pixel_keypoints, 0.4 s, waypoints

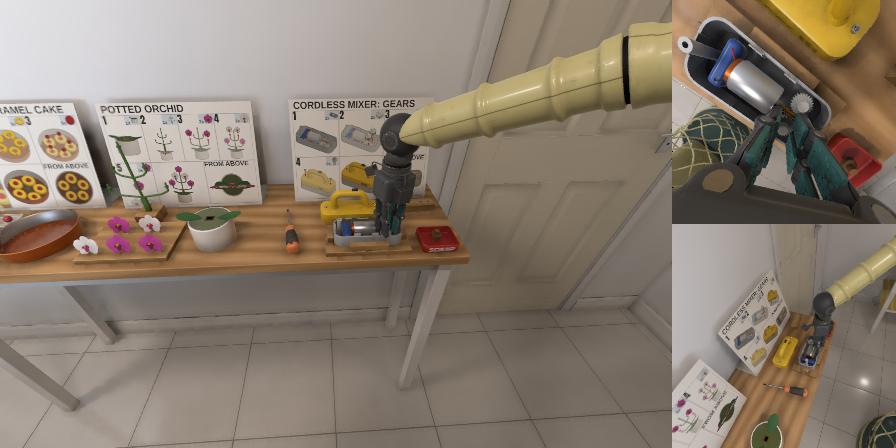R 130 2 730, -1 79 61, 91 -24 33, 18. Camera 515, 0 -79 -61

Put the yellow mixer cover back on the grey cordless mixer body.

R554410475542479476553472480
